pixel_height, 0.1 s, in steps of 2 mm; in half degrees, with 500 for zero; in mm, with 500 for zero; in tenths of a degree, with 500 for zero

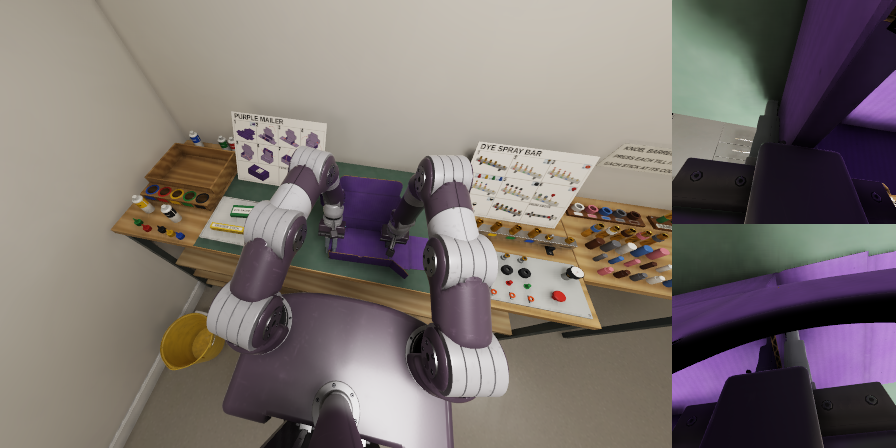R 213 816 416, 2 99 10, 99 0 -17, 7. L -20 805 389, -6 90 -43, 99 0 -14, 14. Base. Camera 1684, 0 85 53, 100 0 0

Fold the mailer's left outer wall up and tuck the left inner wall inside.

R388244430500500500499 L330250435497499500498 B500500500
